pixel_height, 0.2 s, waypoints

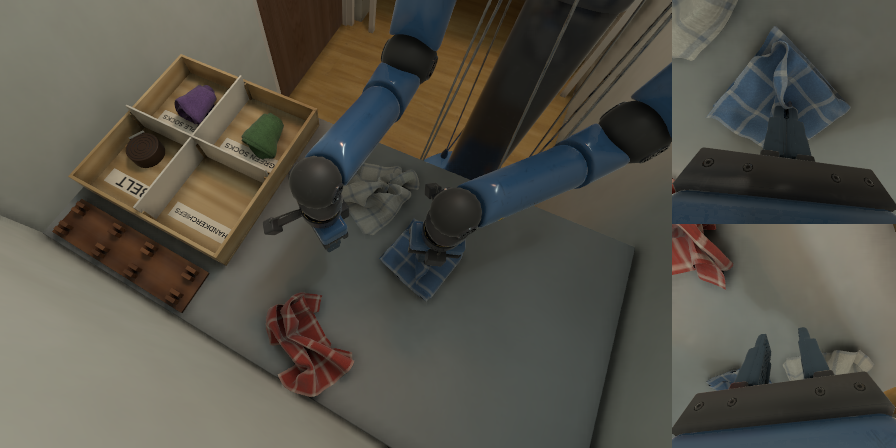R -46 645 234, 0 100 0, -50 1 86, 37. L 161 699 208, 0 100 0, 99 0 -14, 4. Base. Camera 731, -4 93 37, 100 4 0

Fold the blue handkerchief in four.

R326235087 L422253035500500500496 B500500500
